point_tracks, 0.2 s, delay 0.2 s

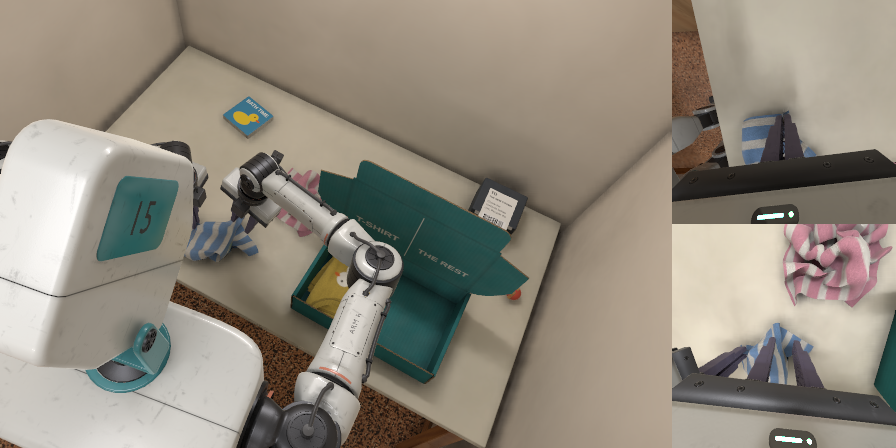R -219 -5 1238, -28 36 89, 76 65 -2, 32. L -347 -6 1272, -11 47 88, 36 -80 47, 3. Base. Camera 1179, 11 -47 -88
0: (248.9, 200.5, 1.132)
1: (233.5, 213.8, 1.239)
2: (250.1, 228.1, 1.237)
10: (184.6, 194.9, 1.166)
11: (194.0, 216.5, 1.277)
12: (189.2, 224.3, 1.266)
base: (0.000, 0.000, 0.000)

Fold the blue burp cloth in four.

0: (246.8, 202.4, 1.113)
1: (237.3, 213.1, 1.228)
2: (252.5, 234.7, 1.215)
10: (184.5, 194.9, 1.166)
11: (193.6, 217.0, 1.276)
12: (189.5, 223.7, 1.267)
